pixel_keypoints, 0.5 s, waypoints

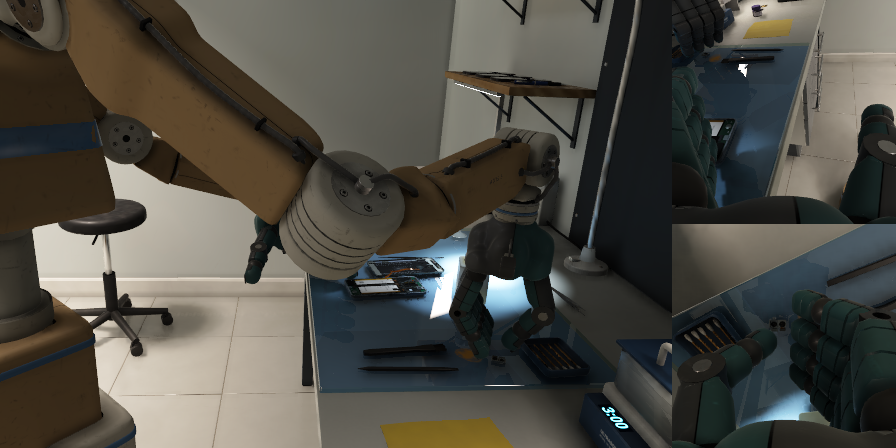R 242 160 827, -4 95 32, -94 -14 31, 13, tips 0 -21 180, 43 18 183, 14 18 183, -14 18 183, -43 18 183. L -63 71 1029, 33 55 -76, -94 19 -28, 156, tips 0 97 180, 43 -93 183, 14 -93 183, -14 -93 183, -43 -93 183. Camera 459, 4 -94 -33

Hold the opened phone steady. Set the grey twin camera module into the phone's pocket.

R671555504672668504652664501t500500500i500500500m500500500r500500500l500500500 L449504501
